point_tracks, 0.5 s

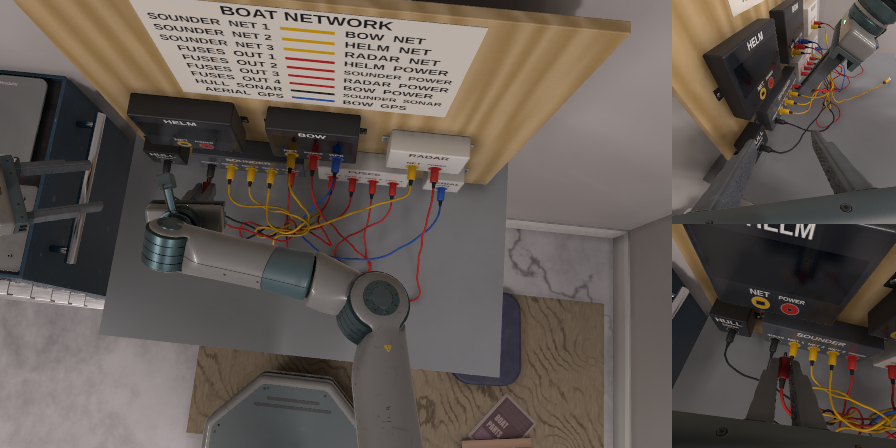R -259 -66 1101, 1 -38 92, 100 2 0, 15. L -464 -71 1042, 76 -15 63, 35 91 -20, 74. Base. Camera 1271, 0 -21 -98
0: (188.9, 211.6, 0.990)
1: (195.6, 189.5, 1.101)
2: (213.1, 189.8, 1.100)
10: (16.7, 192.8, 0.966)
11: (95.0, 207.9, 1.033)
12: (81.8, 162.7, 1.052)
base: (0.000, 0.000, 0.000)

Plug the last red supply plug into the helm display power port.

0: (182.9, 185.4, 0.989)
1: (196.6, 163.7, 1.098)
2: (206.7, 164.7, 1.098)
10: (16.9, 192.9, 0.967)
11: (95.2, 208.1, 1.033)
12: (81.9, 162.9, 1.052)
